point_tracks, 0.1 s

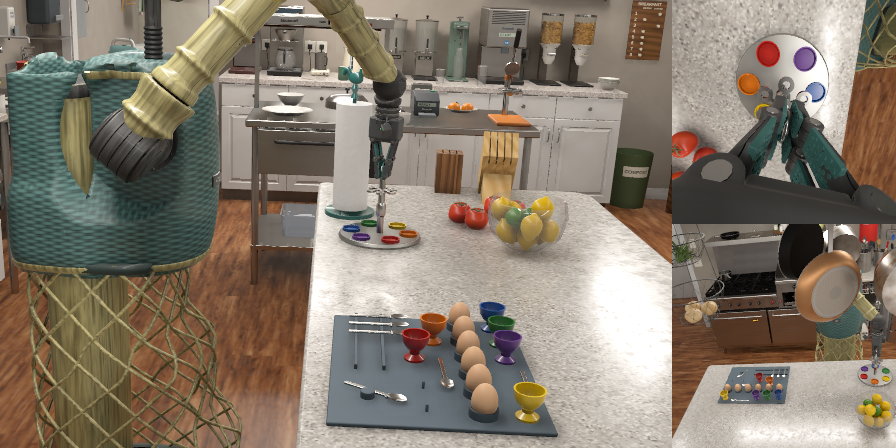R 125 -140 2223, -5 95 30, -93 -16 33, 7. Base. Camera 665, 4 -96 -28
0: (385.4, 125.5, 2.186)
1: (386.9, 170.8, 2.218)
2: (377.4, 169.4, 2.227)
base: (0.000, 0.000, 0.000)

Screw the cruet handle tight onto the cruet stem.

0: (386.7, 125.6, 2.187)
1: (394.7, 171.9, 2.212)
2: (371.4, 168.5, 2.233)
